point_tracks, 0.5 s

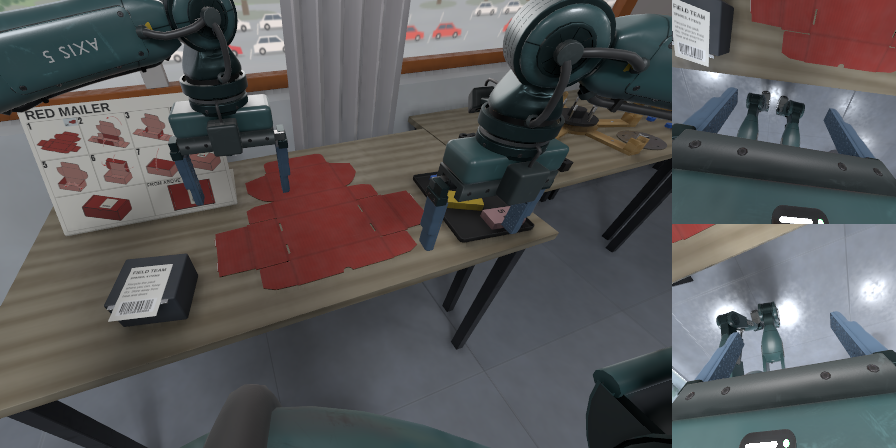R 171 8 377, 0 73 68, 97 -17 18, 110. L -134 -51 428, 0 73 68, 97 -17 18, 110. Base. Head -14 43. Camera 532, 0 -73 -68
0: (507.6, 142.2, 0.296)
1: (423.4, 238.4, 0.365)
2: (514.5, 220.7, 0.389)
10: (219.5, 103.3, 0.346)
11: (286.7, 180.9, 0.440)
12: (193.8, 194.3, 0.416)
base: (0.000, 0.000, 0.000)
head: (-0.250, 0.746)

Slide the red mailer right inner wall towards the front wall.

0: (508.3, 142.3, 0.296)
1: (424.0, 238.3, 0.366)
2: (514.9, 220.8, 0.389)
10: (220.4, 103.2, 0.346)
11: (287.3, 180.8, 0.440)
12: (194.5, 194.1, 0.416)
base: (0.006, -0.081, 0.040)
